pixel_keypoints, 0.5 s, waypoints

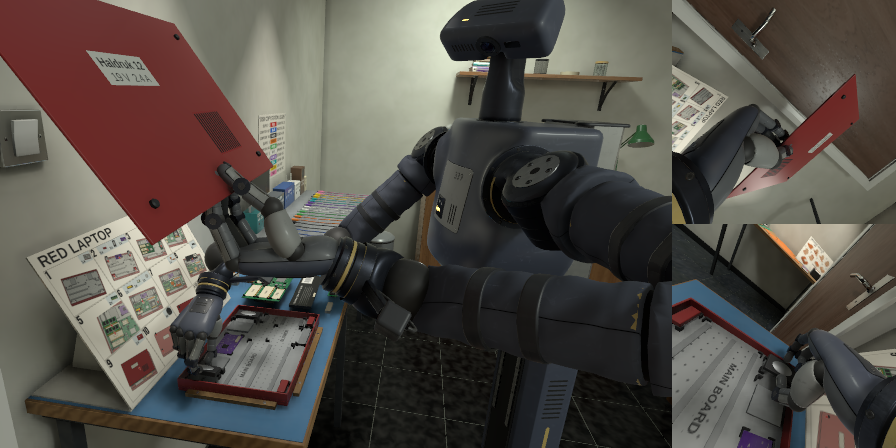R -249 272 767, -8 99 9, -14 8 -99, 12, tips 17 28 107, 18 64 108, 6 45 63, -10 42 56, -22 41 51. L -110 -43 398, -47 -87 -17, 88 -46 -8, 0, tips 15 -41 124, 20 -53 125, 2 -50 125, -12 -48 117, -28 -53 108. Base. Camera 522, 4 -96 -29

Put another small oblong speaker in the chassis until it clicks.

R368626508368717495363724510t500505497i501493497m500500500r500500500l501499501 L447588503395424502377439501t503460475i499522488m504512493r500502500 B500500500
